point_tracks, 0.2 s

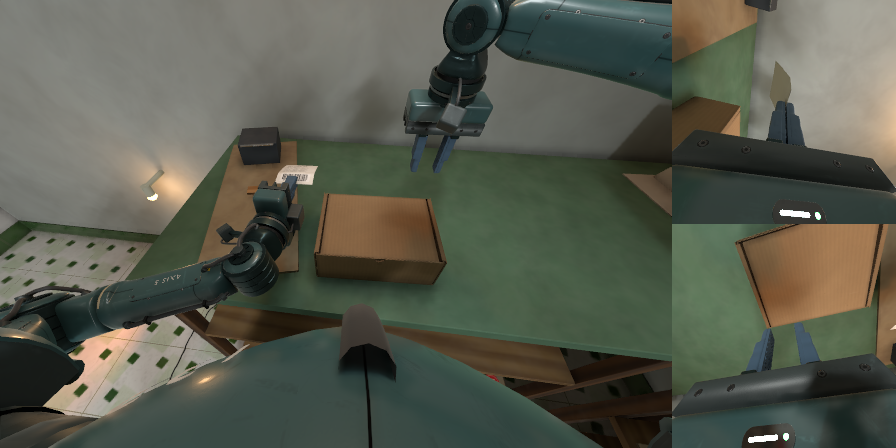R 163 -108 446, 1 60 80, -100 -6 6, 30. L -90 -82 495, 14 -70 70, 1 -71 -71, 0. Base. Head 5 48. Camera 485, 0 -67 -74
0: (449.2, 96.0, 0.350)
1: (439.2, 163.9, 0.444)
2: (411.1, 162.5, 0.447)
10: (271.1, 224.1, 0.411)
11: (289.8, 178.1, 0.488)
12: (291.0, 186.3, 0.502)
base: (0.000, 0.000, 0.000)
head: (0.088, 0.839)

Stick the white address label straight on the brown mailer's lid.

0: (449.3, 96.0, 0.350)
1: (439.2, 163.9, 0.444)
2: (411.1, 162.5, 0.447)
10: (296.5, 237.4, 0.396)
11: (312.6, 187.1, 0.471)
12: (313.2, 195.2, 0.486)
